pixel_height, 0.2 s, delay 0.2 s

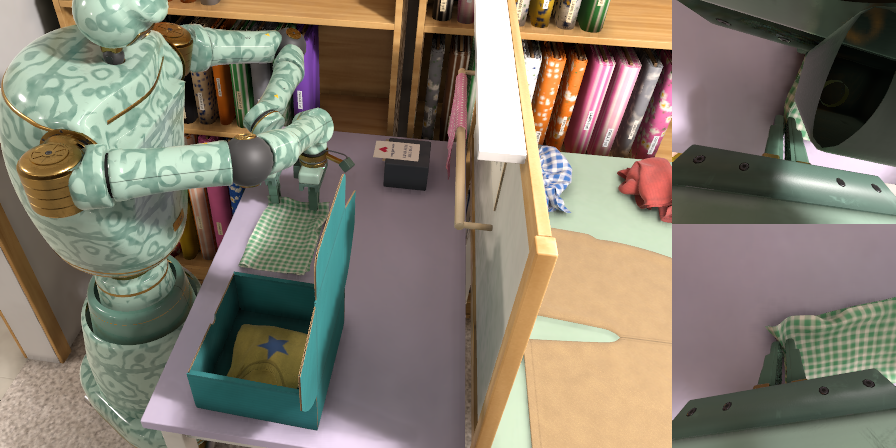R -51 917 1110, 0 100 -5, -17 -5 -98, 8. L -146 916 1133, 7 100 -5, -15 -3 -99, 5. Base. Camera 944, 0 66 75, 100 0 0

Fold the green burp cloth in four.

R313199047504500500497 L274192048504500500495 B500500500
